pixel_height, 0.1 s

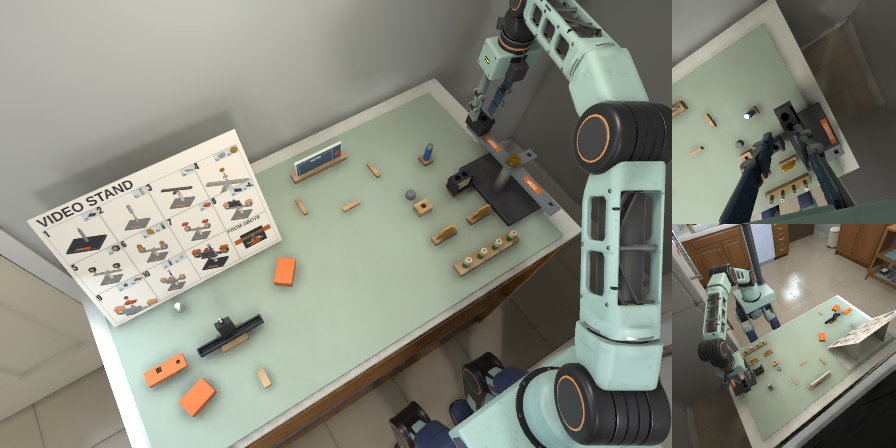R 344 773 714, -2 100 -1, 96 2 28, 37. Base. Camera 987, 0 88 47, 100 0 0

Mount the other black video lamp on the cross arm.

R482117214500543499503 B500500500
